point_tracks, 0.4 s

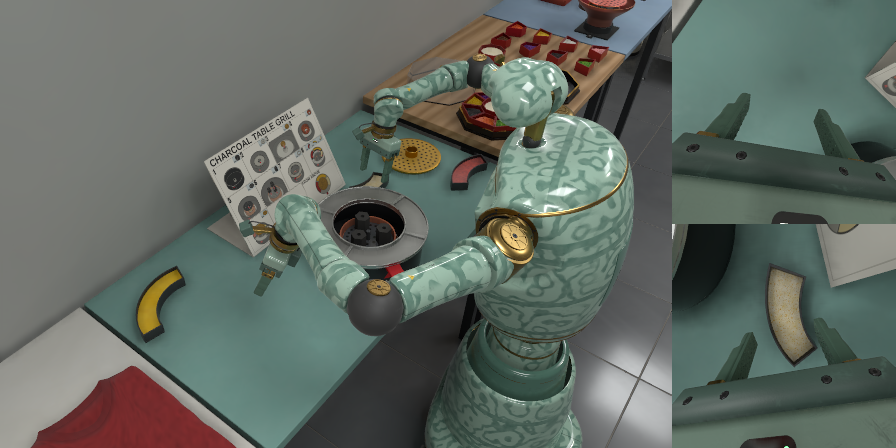R 110 -150 1751, -15 83 54, -69 -48 54, 72. L -155 114 1336, -38 63 67, 20 -65 73, 81. Base. Camera 1130, 0 -74 -67
0: (381.1, 133.4, 1.686)
1: (384.9, 178.0, 1.726)
2: (361.7, 164.3, 1.776)
10: (282.5, 241.1, 1.256)
11: (271.1, 258.5, 1.373)
12: (258.1, 291.2, 1.300)
base: (0.000, 0.000, 0.000)

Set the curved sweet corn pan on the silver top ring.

10: (265.8, 251.2, 1.241)
11: (252.9, 268.8, 1.355)
12: (242.7, 303.0, 1.281)
